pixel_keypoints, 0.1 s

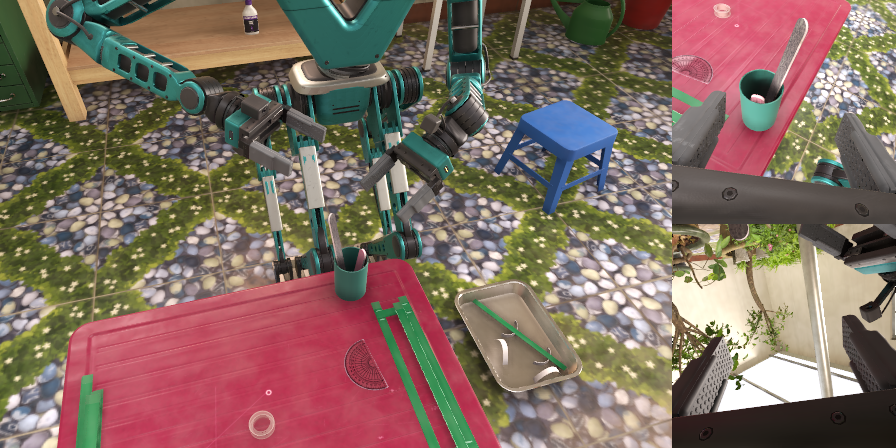R -56 -124 837, 86 47 -21, 49 -62 62, 94. L 89 -47 917, -70 71 -1, -58 -57 58, 94. Camera 1275, 0 -71 -70

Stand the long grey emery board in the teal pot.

R406340500 L595388499530433499570484499
